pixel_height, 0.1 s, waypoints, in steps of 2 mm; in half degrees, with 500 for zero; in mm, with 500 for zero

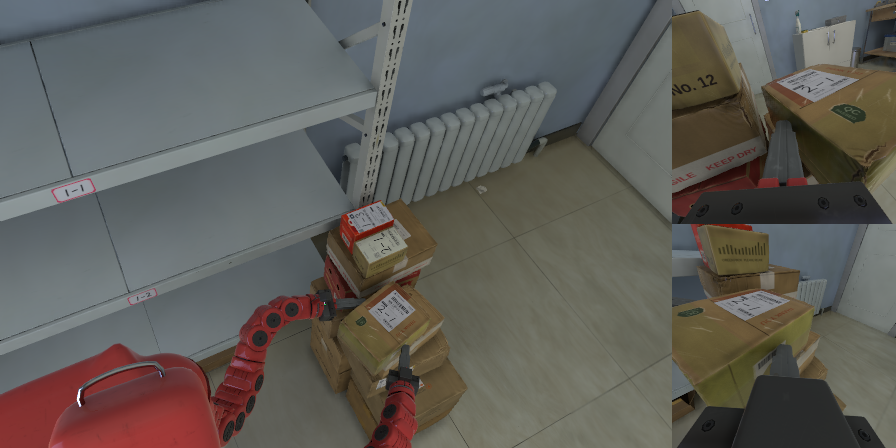R 297 1416 600, 19 32 93, 98 3 -22, 0. L 178 1412 739, 92 29 26, 23 11 -97, 0. Camera 2189, 6 81 58, 100 -7 0

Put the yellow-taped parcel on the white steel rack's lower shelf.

R397349387501498501501 L359307388499503499500
